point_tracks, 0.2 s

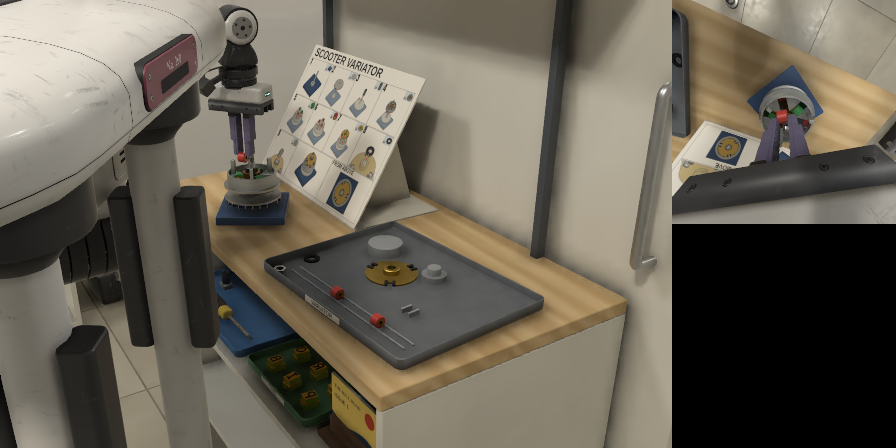R -171 -141 1370, 2 91 40, -91 -15 38, 13. Base. Camera 558, -1 -92 -40
0: (238.5, 83.3, 1.322)
1: (250.8, 148.1, 1.364)
2: (235.5, 146.2, 1.376)
base: (0.000, 0.000, 0.000)

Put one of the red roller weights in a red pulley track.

0: (239.1, 91.1, 1.327)
1: (250.2, 155.2, 1.371)
2: (237.6, 153.6, 1.381)
